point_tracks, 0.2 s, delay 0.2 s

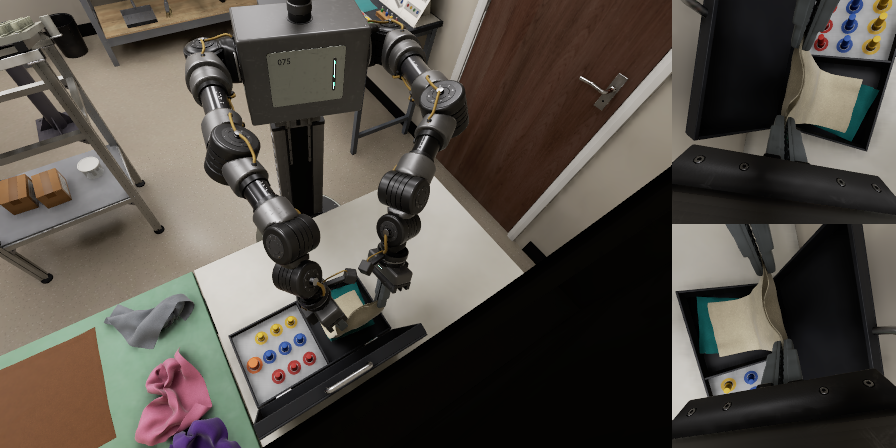R 11 230 801, 41 63 66, 48 47 -74, 3. L 107 186 836, -13 87 48, -48 -48 74, 3. Base. Camera 1835, 5 -54 -84
0: (316.8, 297.2, 0.722)
1: (337.4, 318.9, 0.810)
2: (342.2, 325.6, 0.793)
10: (389.4, 259.3, 0.779)
11: (376.7, 297.0, 0.845)
12: (382.0, 302.9, 0.828)
base: (0.000, 0.000, 0.000)

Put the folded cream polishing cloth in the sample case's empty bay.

0: (318.6, 302.4, 0.727)
1: (340.3, 325.4, 0.811)
2: (344.5, 331.2, 0.795)
10: (390.1, 264.0, 0.785)
11: (379.3, 303.2, 0.845)
12: (384.0, 308.3, 0.830)
